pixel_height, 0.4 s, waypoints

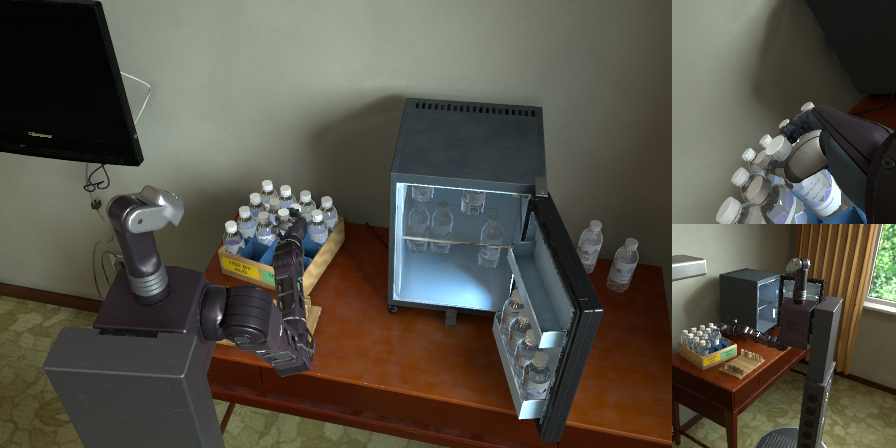R -189 1225 1436, -57 14 81, 82 0 58, 23, tips 13 22 104, 20 59 105, 5 56 105, -9 36 47, -18 35 43. Base. Camera 1425, -2 66 75, 100 3 0

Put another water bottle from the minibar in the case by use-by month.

R284224166500500500485t503518495i499490498m500492497r500500500l500500500 B500500500
